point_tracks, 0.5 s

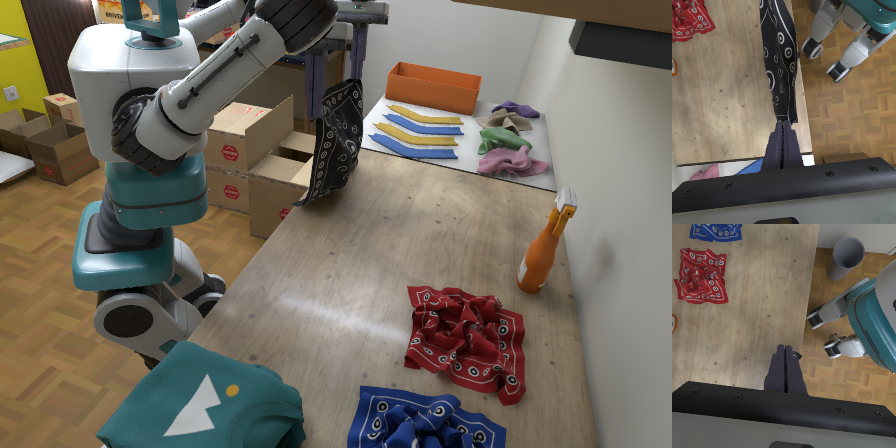R -44 -229 881, -6 92 39, -94 -18 28, 2. L 52 -383 1106, -6 92 39, -94 -18 28, 1. Base. Camera 1466, 9 -81 -58
0: (315.8, 46.7, 0.834)
1: (318.2, 110.8, 0.878)
2: (308.4, 109.7, 0.884)
10: (359.1, 21.2, 1.060)
11: (351.4, 72.6, 1.109)
12: (359.4, 73.3, 1.103)
base: (0.000, 0.000, 0.000)

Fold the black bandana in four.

0: (303.9, 1.9, 0.766)
1: (307.9, 73.8, 0.809)
2: (298.1, 73.2, 0.815)
10: (353.6, -14.1, 0.995)
11: (346.8, 42.2, 1.045)
12: (355.0, 42.6, 1.038)
